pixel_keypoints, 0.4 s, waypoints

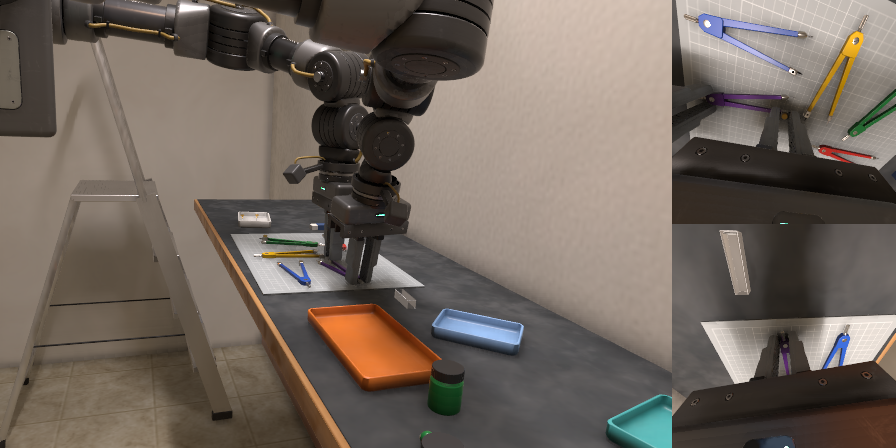R 35 76 804, -15 92 36, -86 5 -50, 15. L -5 46 897, -7 98 21, -38 -22 90, 14. Base. Camera 257, 6 -98 -21

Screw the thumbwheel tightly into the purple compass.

R536463500529572498514575502 L501433500494536494499541508 B500500500
